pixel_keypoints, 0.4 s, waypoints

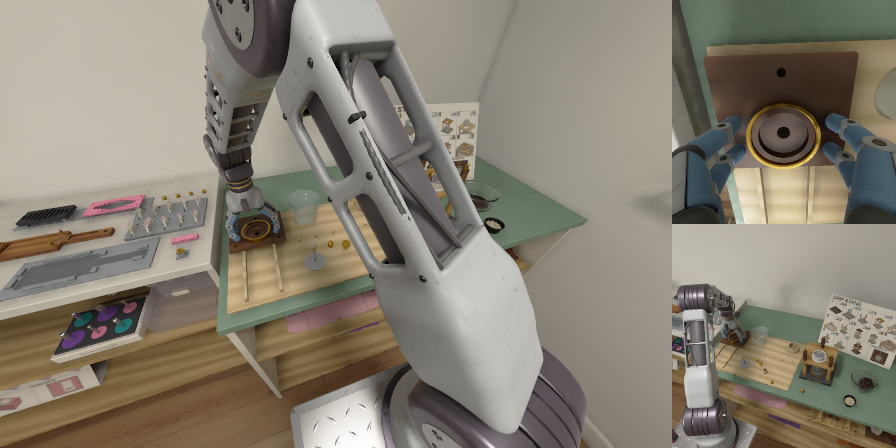R -239 15 669, 0 73 68, 95 -21 22, 93, tips 19 -55 146, 18 55 147, -18 55 147, -18 -54 147. Head -18 43. Camera 1313, 0 -74 -68

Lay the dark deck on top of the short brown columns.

R408457501404511505435502497t500515500i500488500m500488500r500512500 E499500
